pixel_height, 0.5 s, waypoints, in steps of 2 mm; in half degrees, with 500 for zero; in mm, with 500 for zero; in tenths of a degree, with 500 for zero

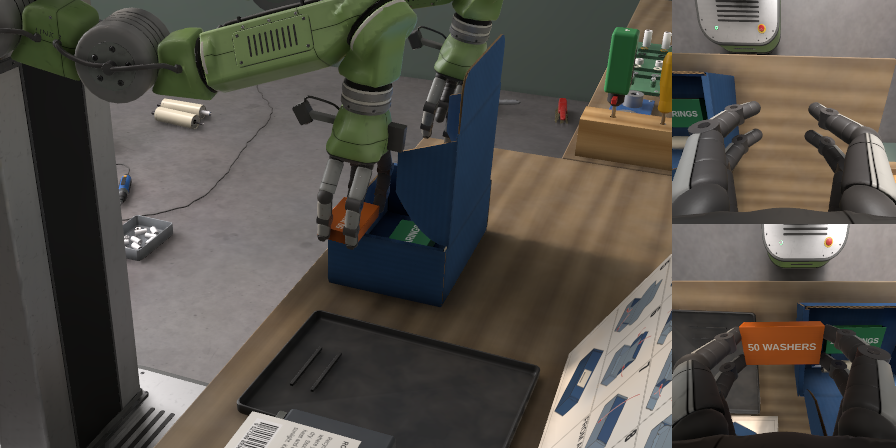R 26 535 1048, -8 100 3, 36 0 93, 84, tips 18 -52 147, 18 48 147, -18 48 147, -18 -52 147. L 178 543 1380, -16 98 7, 38 0 92, 53, tips 19 35 147, 18 -34 147, -18 -34 147, -18 34 147. Base. Camera 1409, 0 46 89, 100 -1 0

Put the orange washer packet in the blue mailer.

R389178437499500496485t500510500i500485500m500485500r500517500 L444125433500500500501t500500500i500500500m500500500r500500500 B500500500
